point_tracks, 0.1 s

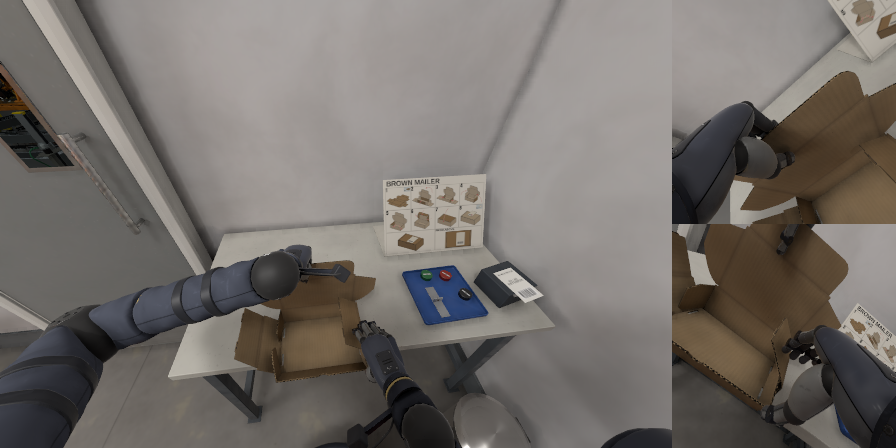R 65 311 545, -16 44 89, -25 -88 39, 75, tips 15 2 124, 20 94 126, 4 92 125, -13 93 122, -28 92 108. L -76 132 562, 1 67 74, -1 74 -67, 0, tips 15 -42 124, 20 -54 125, 4 -53 125, -12 -51 121, -29 -50 108. Base. Camera 1456, 0 -77 -64
0: (378.0, 355.0, 0.439)
1: (367.8, 373.3, 0.526)
2: (356.1, 329.9, 0.564)
3: (0.015, 0.002, 0.124)
4: (0.020, 0.094, 0.126)
5: (0.004, 0.092, 0.125)
6: (-0.013, 0.093, 0.122)
7: (-0.028, 0.092, 0.108)
10: (298.7, 247.5, 0.472)
11: (304.3, 279.3, 0.555)
12: (305.1, 272.1, 0.568)
13: (0.015, -0.042, 0.124)
14: (0.020, -0.054, 0.125)
15: (0.004, -0.053, 0.125)
16: (-0.012, -0.051, 0.121)
17: (-0.029, -0.050, 0.108)
base: (0.000, 0.000, 0.000)

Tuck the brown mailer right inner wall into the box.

0: (371.9, 360.4, 0.442)
1: (362.0, 374.3, 0.534)
2: (350.6, 331.8, 0.567)
4: (0.021, 0.092, 0.126)
6: (-0.013, 0.092, 0.121)
7: (-0.028, 0.094, 0.107)
10: (298.8, 248.7, 0.476)
11: (304.2, 280.5, 0.558)
12: (305.0, 273.3, 0.572)
13: (0.014, -0.068, 0.112)
14: (0.019, -0.033, 0.115)
15: (0.005, -0.048, 0.122)
16: (-0.012, -0.048, 0.120)
17: (-0.027, -0.049, 0.108)
